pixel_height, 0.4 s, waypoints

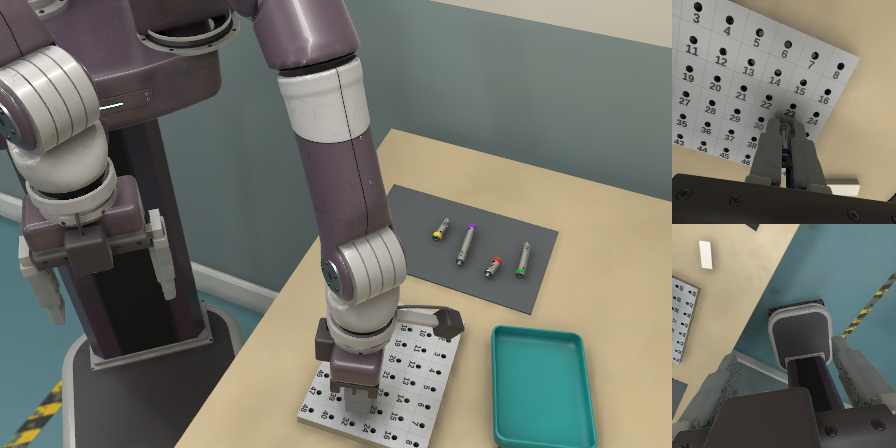R -222 514 436, 0 100 0, -96 0 -29, 94. L 19 687 430, 0 100 0, -18 0 -98, 12. Camera 722, -1 70 72, 100 1 0

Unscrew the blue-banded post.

R112292208500500500500 L358393036500396500488
